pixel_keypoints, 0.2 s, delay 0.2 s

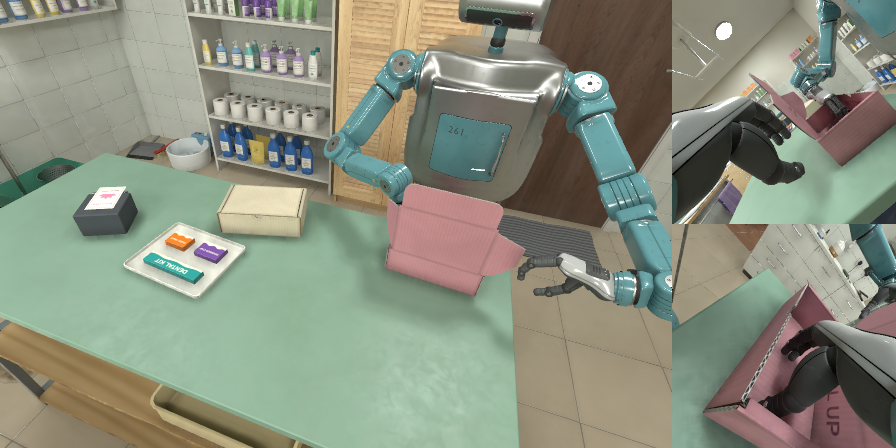R 239 69 986, -7 82 56, 91 29 -31, 76, tips 15 1 125, 21 92 125, 4 92 125. L 422 125 752, -57 42 71, 68 73 12, 39, tips 15 -20 124, 21 -74 125, 4 -74 125. Base. Camera 1465, 3 -78 -63

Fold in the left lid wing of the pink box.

R591486507568532505598546508t500500500i500500500m500500500 L742552509693596508674564507t500500500i500500500m500500500 B500500500
